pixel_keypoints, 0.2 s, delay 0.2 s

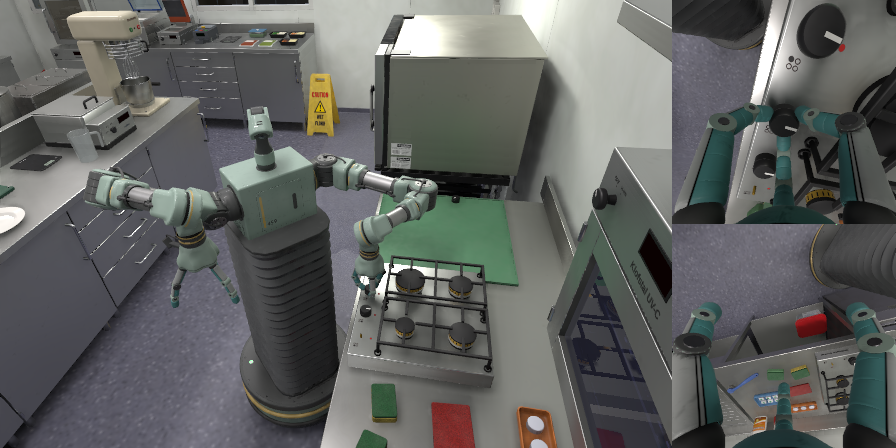R -311 156 1034, 5 80 60, 84 -36 41, 142, tips 0 -82 147, 71 41 147, -71 41 147. L 110 208 1368, 6 78 62, 80 -41 44, 28, tips 0 22 145, 19 -11 145, -18 -11 145. Base. Camera 1080, -5 -80 -60

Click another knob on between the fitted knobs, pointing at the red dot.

R361538500340615500403574500 L532560509536596506529604511t500469481i462523467m538523467 B500500500
